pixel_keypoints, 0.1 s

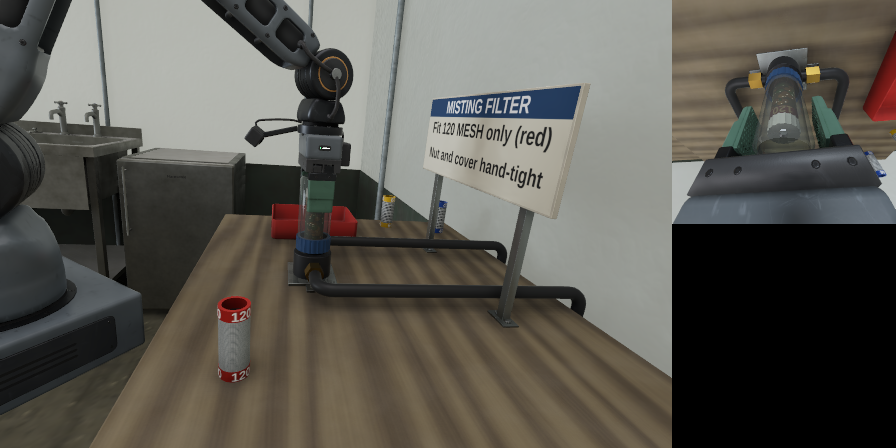R -32 -40 601, -7 96 28, -21 -29 94, 65. Base. Camera 264, 8 -96 -28

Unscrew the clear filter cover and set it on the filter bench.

R484349500482471499476454501 B500500500
